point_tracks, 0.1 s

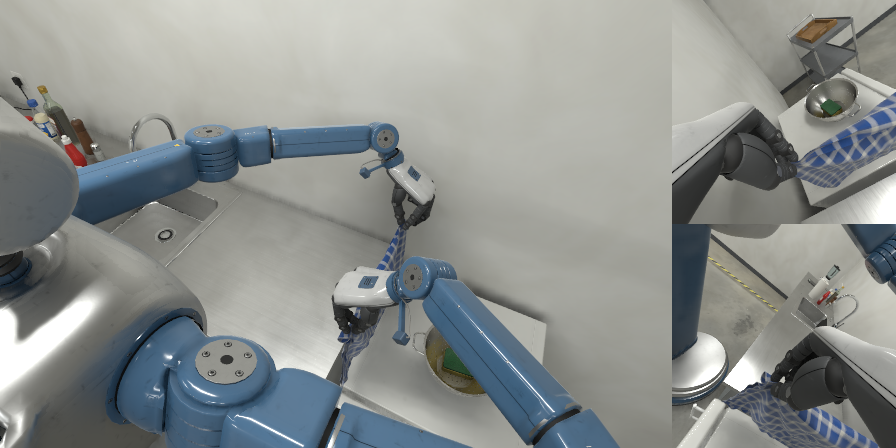R 42 241 899, -3 68 73, -90 -34 28, 0, tips 26 57 177, 36 77 179, 8 66 176, -15 60 80, -31 60 72. L 215 -7 1134, -3 70 71, -90 -33 29, 0, tips 22 -51 178, 36 -69 178, 12 -71 179, -14 -61 79, -31 -59 72. Camera 1149, 3 -69 -72
0: (356.2, 296.5, 0.812)
1: (356.2, 325.4, 0.896)
2: (348.6, 321.9, 0.902)
3: (0.026, 0.057, 0.177)
4: (0.036, 0.077, 0.179)
5: (0.008, 0.066, 0.176)
6: (-0.015, 0.060, 0.080)
7: (-0.031, 0.060, 0.072)
10: (413.1, 190.4, 1.048)
11: (402.9, 219.5, 1.137)
12: (409.2, 221.7, 1.131)
13: (0.022, -0.051, 0.178)
14: (0.036, -0.069, 0.178)
15: (0.012, -0.071, 0.179)
16: (-0.014, -0.061, 0.079)
17: (-0.031, -0.059, 0.072)

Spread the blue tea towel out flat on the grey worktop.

0: (356.5, 296.3, 0.812)
1: (356.5, 325.2, 0.897)
2: (348.9, 321.7, 0.902)
3: (0.025, 0.091, 0.162)
4: (0.030, 0.057, 0.171)
5: (0.007, 0.055, 0.169)
7: (-0.031, 0.059, 0.072)
10: (413.1, 190.3, 1.048)
11: (402.9, 219.5, 1.137)
12: (409.2, 221.6, 1.131)
13: (0.025, -0.090, 0.162)
14: (0.028, -0.054, 0.171)
15: (0.007, -0.055, 0.169)
16: (-0.014, -0.062, 0.079)
17: (-0.030, -0.059, 0.072)
